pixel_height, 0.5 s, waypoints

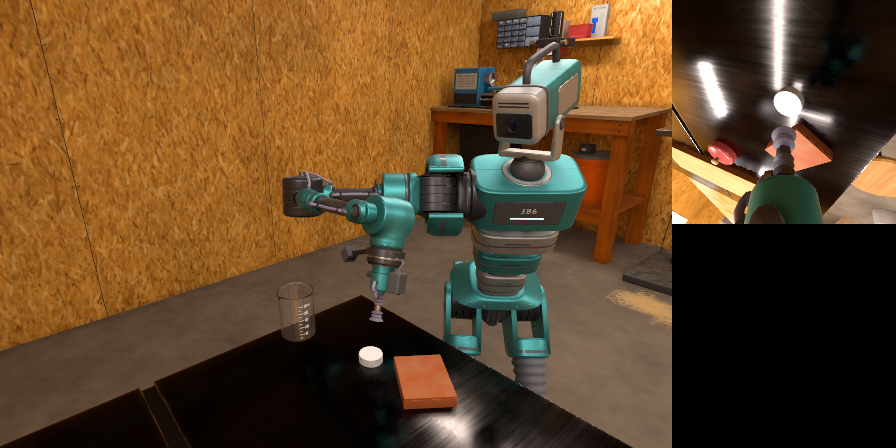R 55 415 668, -18 93 -33, 55 37 75, 40. Camera 489, -1 33 94, 100 4 0

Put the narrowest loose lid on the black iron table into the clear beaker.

R368343032534500482500
